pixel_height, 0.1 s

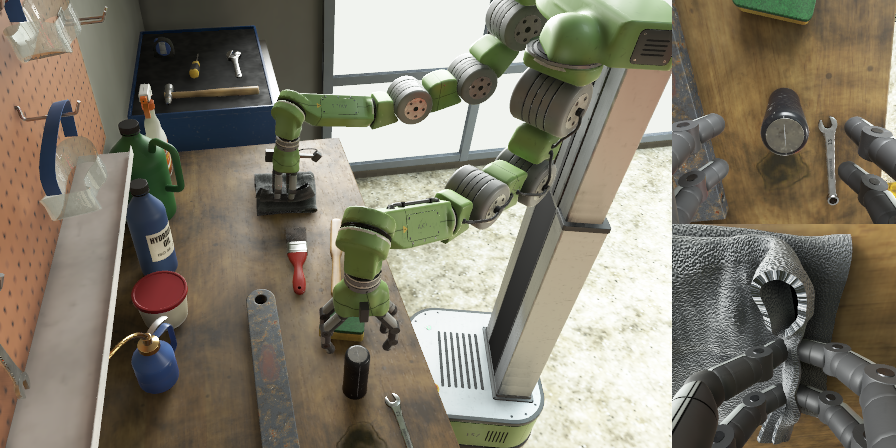R -119 910 1161, -11 99 -3, 16 -2 -99, 2, tips 19 -2 146, 18 16 146, -18 14 146, -18 -4 147. L 61 797 604, 1 100 0, 100 -1 8, 84, tips 19 50 147, 18 -50 147, -18 -50 147, -18 50 147. Camera 952, 2 66 75, 100 -3 0

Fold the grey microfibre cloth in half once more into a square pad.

R282192043500500500498t500523483i500463479m500464477r500535472 L357336155500500500501t500500500i500500500m500500500r500500500
